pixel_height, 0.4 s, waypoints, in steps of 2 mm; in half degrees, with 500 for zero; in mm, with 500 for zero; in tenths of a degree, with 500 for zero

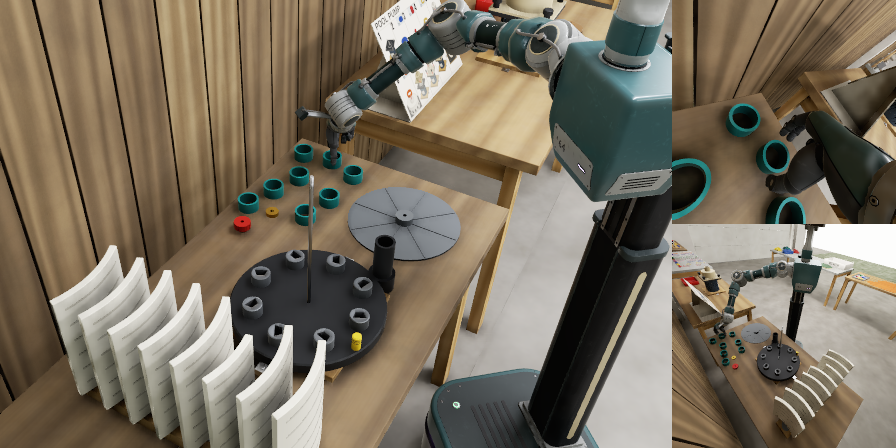R 38 1061 1560, 0 100 0, -2 0 100, 64, tips 15 7 125, 24 86 126, 7 85 125, -10 40 66, -22 39 60. Base. Camera 1801, 3 64 76, 100 -4 0

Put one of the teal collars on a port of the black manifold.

R332156362500500500487t500506500i500493500m500492500r500501500l500500500 B500500500
